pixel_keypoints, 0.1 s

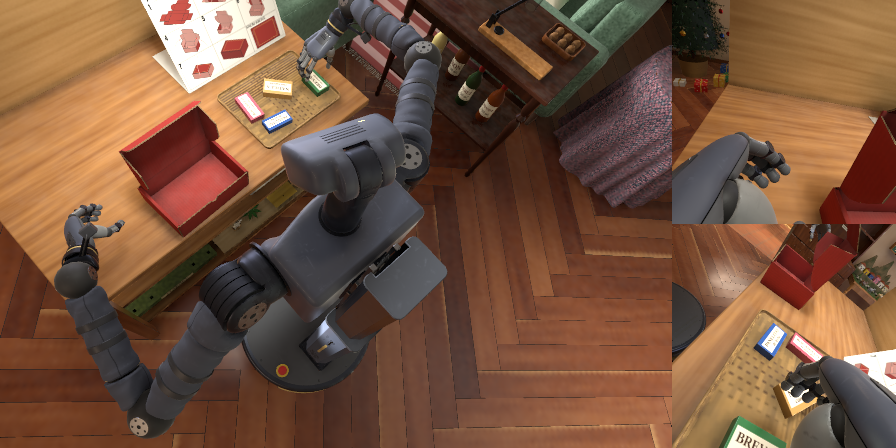R -60 -494 1322, -17 38 91, -76 54 -36, 77, tips 15 0 124, 21 92 126, 4 93 125, -13 93 122, -27 91 108. L -551 -17 990, 25 -33 91, 87 50 -5, 50, tips 15 -15 124, 21 -80 126, 4 -79 125, -12 -80 122, -28 -81 109. Base. Camera 1917, 16 -37 -91

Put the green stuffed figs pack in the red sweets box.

R487231520492264518471284519t500500500i500500500m500500500r500500500l499503499 L231514500286500500260476500t500500500i500499500r500500500l500500500 B500500500
